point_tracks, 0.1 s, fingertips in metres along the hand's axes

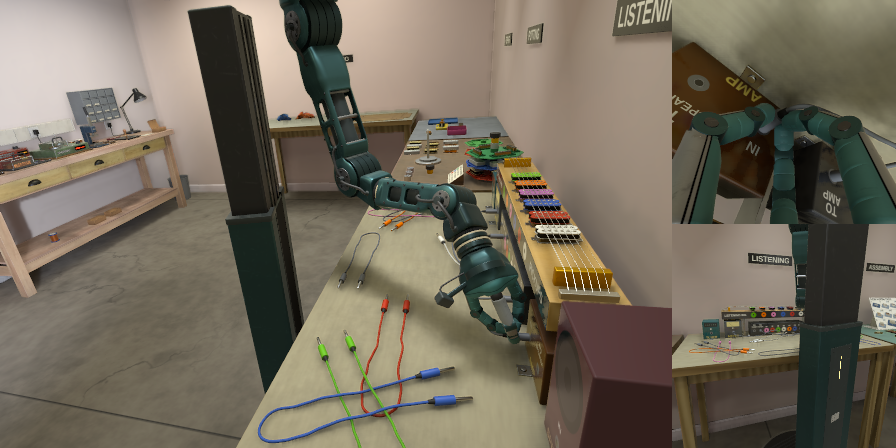R 303 185 683, 44 88 20, 13 -28 95, 5, tips 0 -18 153, 6 4 148, -7 4 150. Base. Camera 505, -10 -92 -38
0: (483.2, 270.0, 0.659)
1: (510.5, 332.4, 0.670)
2: (506.2, 324.6, 0.695)
3 thumb: (0.000, -0.018, 0.153)
4 index: (0.006, 0.004, 0.148)
5 middle: (-0.007, 0.004, 0.150)
base: (0.000, 0.000, 0.000)

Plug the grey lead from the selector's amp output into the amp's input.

0: (491.9, 272.7, 0.655)
1: (521.1, 336.2, 0.663)
2: (515.0, 326.0, 0.694)
3 thumb: (0.000, 0.007, 0.139)
4 index: (-0.014, -0.009, 0.132)
5 middle: (0.018, -0.010, 0.130)
